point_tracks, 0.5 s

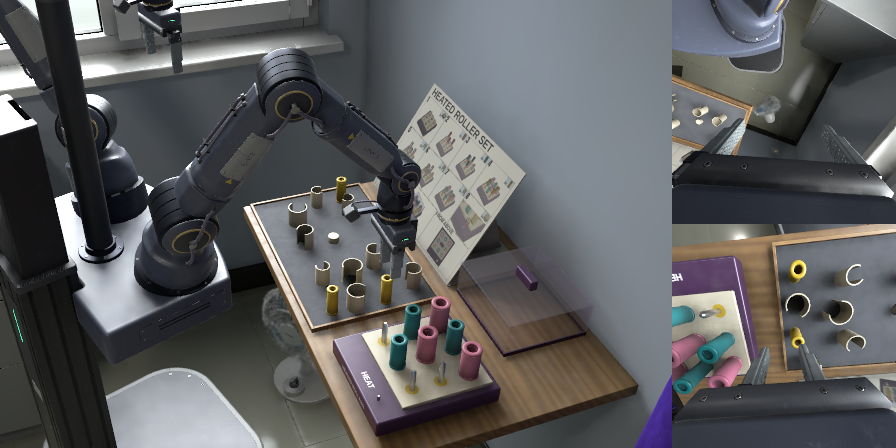R 109 82 1607, -2 80 60, -35 -57 74, 41. L -384 -371 1792, -2 80 60, -62 -48 62, 110. Base. Camera 1161, 2 -80 -60
0: (393.1, 215.6, 1.535)
1: (395.5, 273.2, 1.584)
2: (383.3, 254.6, 1.630)
10: (157.0, 5.1, 1.720)
11: (149.0, 46.6, 1.832)
12: (177.5, 67.3, 1.752)
base: (0.000, 0.000, 0.000)

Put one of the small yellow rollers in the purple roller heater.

0: (390.5, 220.1, 1.575)
1: (392.9, 276.1, 1.624)
2: (381.0, 257.9, 1.670)
10: (156.9, 5.1, 1.720)
11: (149.0, 46.6, 1.832)
12: (177.5, 67.3, 1.752)
